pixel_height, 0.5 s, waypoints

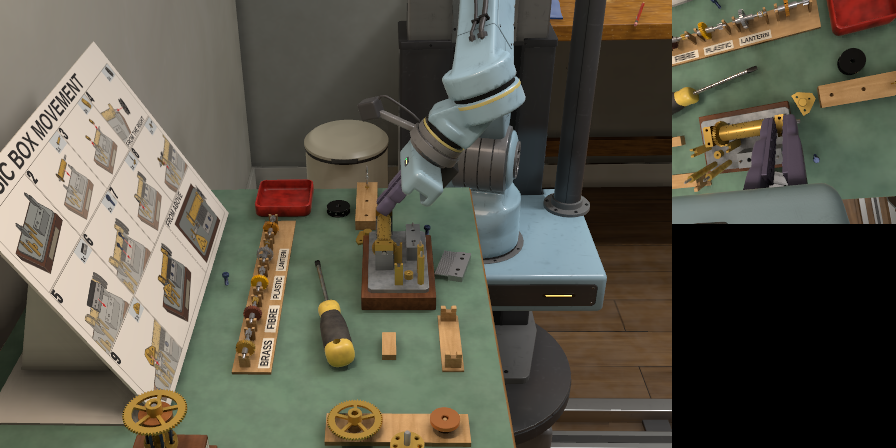R 46 566 976, -61 79 2, 4 1 100, 8. Base. Camera 641, -2 52 85, 100 4 0

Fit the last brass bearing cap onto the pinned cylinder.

R386200074501500500515 B500500500
